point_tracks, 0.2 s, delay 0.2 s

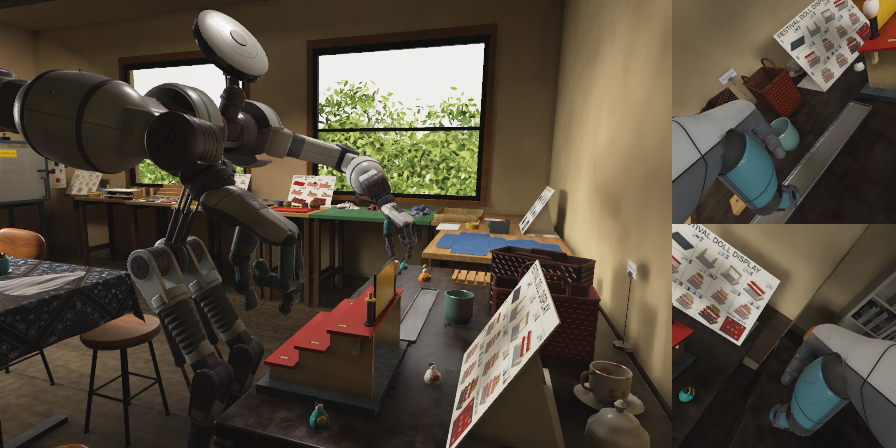R -99 110 635, -1 99 16, 94 6 -34, 19, tips 21 31 153, 22 86 155, 9 54 92. L 214 96 1448, 3 100 9, -71 -4 70, 27, tips 21 -25 153, 22 -91 154, 9 -55 93. Base. Camera 496, 1 -99 -15
0: (265.5, 216.6, 0.617)
1: (255.0, 296.7, 0.642)
2: (278.7, 300.0, 0.629)
3: (0.021, 0.031, 0.153)
4: (0.022, 0.086, 0.155)
5: (0.009, 0.054, 0.092)
10: (398.9, 215.8, 1.437)
11: (394.0, 251.3, 1.465)
12: (405.6, 252.5, 1.432)
13: (0.021, -0.025, 0.153)
14: (0.022, -0.091, 0.154)
15: (0.009, -0.055, 0.093)
base: (0.000, 0.000, 0.000)

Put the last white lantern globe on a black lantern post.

0: (265.8, 216.5, 0.617)
1: (255.1, 296.6, 0.642)
2: (278.7, 299.9, 0.629)
4: (0.022, 0.085, 0.155)
10: (393.8, 225.1, 1.537)
11: (389.1, 258.0, 1.566)
12: (400.0, 259.4, 1.533)
13: (0.021, -0.024, 0.153)
14: (0.021, -0.091, 0.154)
15: (0.009, -0.054, 0.092)
